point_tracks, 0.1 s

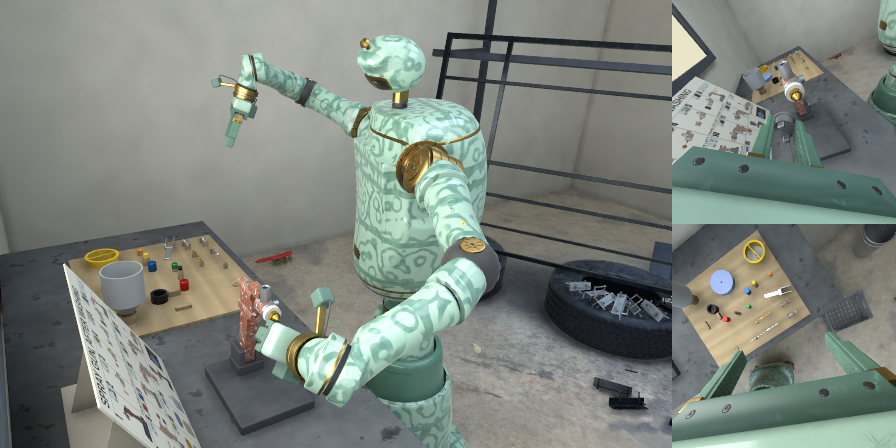R -307 -249 1525, -38 88 28, -20 -37 91, 110. L -104 185 854, -50 -1 86, 76 47 45, 26. Base. Camera 708, 4 -93 -37
0: (242.4, 97.5, 1.491)
1: (229.0, 142.1, 1.466)
2: (228.3, 132.0, 1.583)
10: (304.6, 353.5, 0.751)
11: (282.4, 342.4, 0.865)
12: (259.2, 331.9, 0.844)
base: (0.000, 0.000, 0.000)

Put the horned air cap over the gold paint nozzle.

0: (242.3, 97.5, 1.491)
1: (229.0, 142.2, 1.466)
2: (228.3, 132.0, 1.584)
10: (320.8, 362.8, 0.759)
11: (288.8, 336.3, 0.864)
12: (279.0, 332.4, 0.853)
